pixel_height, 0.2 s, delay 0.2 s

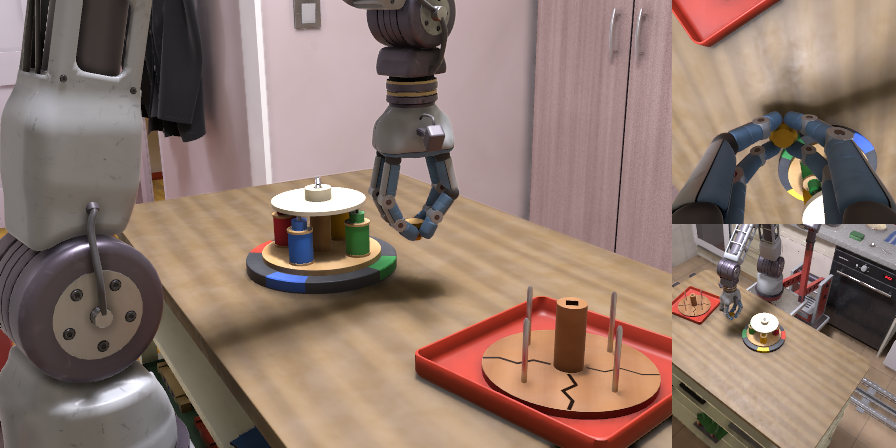R 85 278 887, 1 100 1, -97 1 -24, 1, tips 19 -9 145, 18 8 146, -18 9 145, -18 -12 146. Base. Camera 373, -1 30 96, 100 4 0

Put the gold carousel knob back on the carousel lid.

R379156173500477500499t499508497i500488494m500488494r500514494 B500500500
